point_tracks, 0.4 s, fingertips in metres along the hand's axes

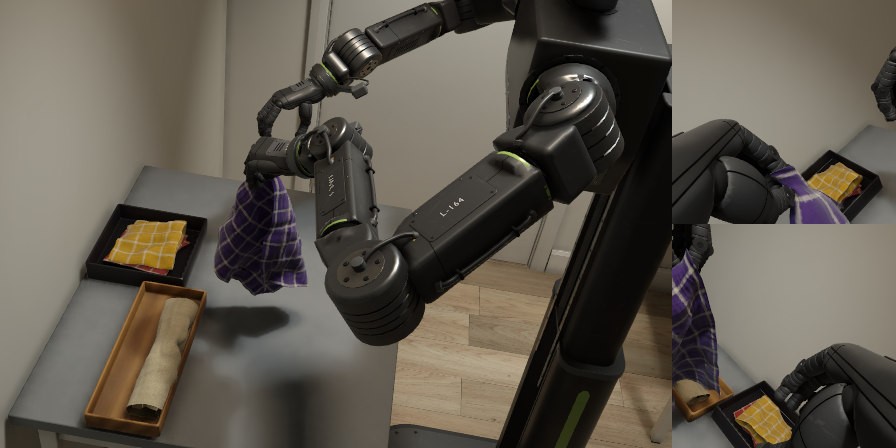R -97 -150 1490, -28 90 35, -91 -13 -40, 36, tips 12 15 105, 18 64 105, 3 64 105, -11 64 102, -23 66 92. L -109 -77 1335, -22 49 84, 86 50 -7, 0, tips 12 -42 100, 19 -45 105, 4 -45 104, -10 -41 102, -23 -43 92. Base. Camera 1111, 11 -77 -63
0: (298.4, 74.4, 1.448)
1: (295.4, 141.5, 1.501)
2: (265.9, 136.3, 1.478)
3 thumb: (0.012, 0.015, 0.105)
4 index: (0.018, 0.064, 0.105)
5 middle: (0.003, 0.064, 0.105)
6 ring: (-0.011, 0.064, 0.102)
7 little: (-0.023, 0.066, 0.092)
10: (278.8, 131.2, 1.234)
11: (271.8, 178.1, 1.334)
12: (261.1, 171.8, 1.336)
13 thumb: (0.012, -0.042, 0.100)
14 index: (0.019, -0.045, 0.105)
15 middle: (0.004, -0.045, 0.104)
16 ring: (-0.010, -0.041, 0.102)
17 little: (-0.023, -0.043, 0.092)
base: (0.000, 0.000, 0.000)

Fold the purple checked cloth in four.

0: (308.8, 83.8, 1.457)
1: (304.5, 149.9, 1.513)
2: (273.2, 144.0, 1.485)
3 thumb: (0.012, 0.012, 0.105)
4 index: (0.018, 0.067, 0.105)
5 middle: (0.003, 0.066, 0.105)
6 ring: (-0.011, 0.066, 0.102)
7 little: (-0.023, 0.069, 0.092)
10: (276.9, 120.9, 1.209)
11: (267.8, 172.2, 1.306)
12: (257.1, 165.5, 1.307)
13 thumb: (0.014, -0.051, 0.097)
14 index: (0.017, -0.035, 0.101)
15 middle: (0.004, -0.042, 0.103)
